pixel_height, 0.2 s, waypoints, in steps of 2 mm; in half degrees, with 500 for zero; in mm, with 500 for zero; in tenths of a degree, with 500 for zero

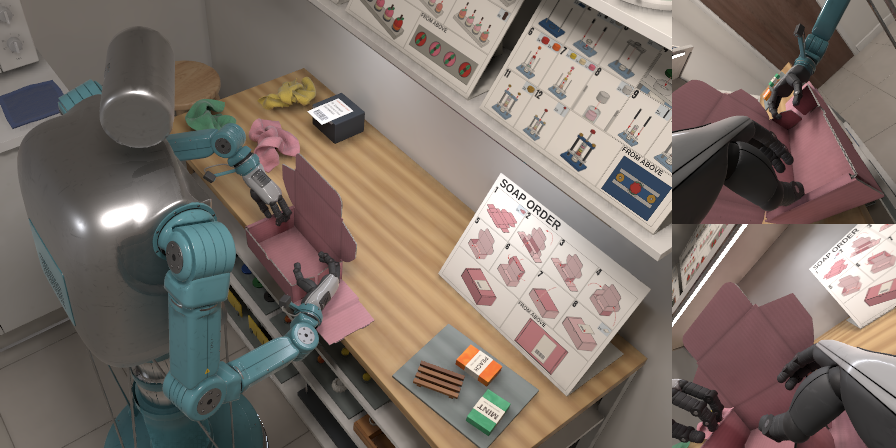R -31 1290 1124, -38 9 92, 91 -11 39, 46, tips 16 16 124, 21 78 125, 5 78 125. L -126 1276 1261, 18 98 3, -75 12 65, 24, tips 16 -27 124, 21 -67 125, 5 -66 125. Base. Camera 2170, 2 72 70, 100 -2 0

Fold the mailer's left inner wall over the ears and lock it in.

R314265445500499501501t499500500i500500500m499501500 L274218447487491509499t500500500i500501500m500500500 B500500500
